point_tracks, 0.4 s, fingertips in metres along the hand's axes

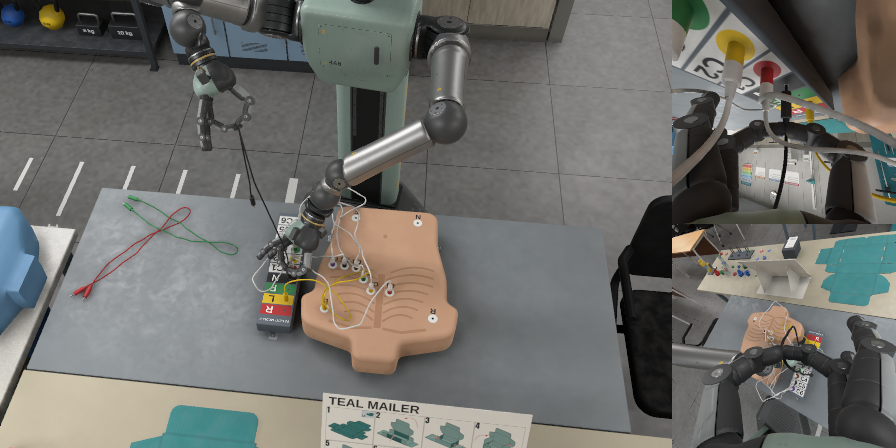R -212 -205 1444, 43 90 10, -90 43 5, 0, tips 0 -9 130, 23 77 145, 0 4 132, -23 78 146. L -131 124 1756, -45 85 28, 70 53 -48, 0, tips 0 11 129, 23 -78 145, 0 -5 130, -23 -77 145. Base. Camera 1571, -2 -59 -81
0: (211.1, 76.7, 1.433)
1: (240.5, 125.7, 1.444)
2: (232.2, 129.8, 1.445)
3 thumb: (0.000, -0.009, 0.130)
4 index: (0.023, 0.077, 0.145)
5 middle: (0.000, 0.004, 0.132)
6 ring: (-0.023, 0.078, 0.146)
10: (304.8, 231.6, 1.722)
11: (287.3, 272.4, 1.751)
12: (282.2, 268.1, 1.760)
13 thumb: (0.000, 0.011, 0.129)
14 index: (0.023, -0.078, 0.145)
15 middle: (0.000, -0.005, 0.130)
16 ring: (-0.023, -0.077, 0.145)
base: (0.000, 0.000, 0.000)

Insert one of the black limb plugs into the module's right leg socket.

0: (210.9, 76.7, 1.432)
1: (240.3, 125.8, 1.444)
2: (232.0, 129.9, 1.445)
3 thumb: (0.000, -0.002, 0.125)
4 index: (0.023, 0.078, 0.145)
5 middle: (0.000, -0.008, 0.124)
6 ring: (-0.023, 0.077, 0.146)
10: (305.2, 232.2, 1.725)
11: (287.7, 273.0, 1.754)
12: (282.7, 268.6, 1.764)
13 thumb: (0.000, -0.009, 0.113)
14 index: (0.023, -0.079, 0.144)
15 middle: (0.000, 0.024, 0.103)
16 ring: (-0.023, -0.079, 0.145)
